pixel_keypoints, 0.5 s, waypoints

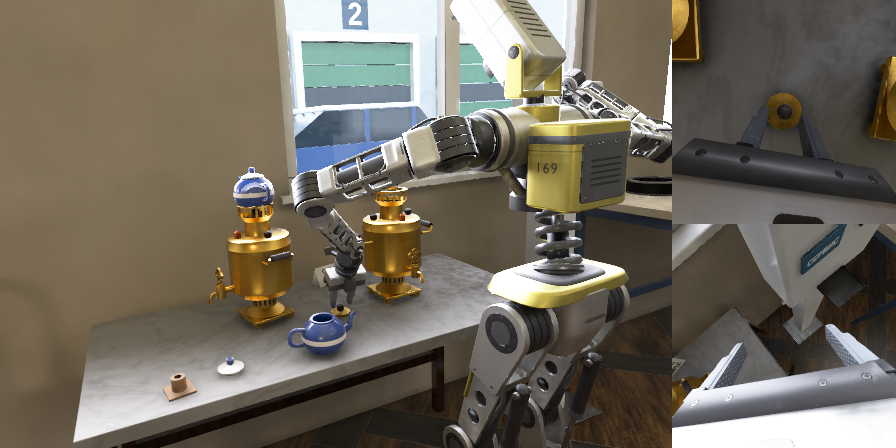R 700 -272 1482, 7 68 73, 100 -4 -6, 110. L 15 228 1344, -11 82 57, 92 -14 37, 42. Base. Camera 565, -6 -97 -22

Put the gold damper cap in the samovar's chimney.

R724326500 L508575508513617508494624508
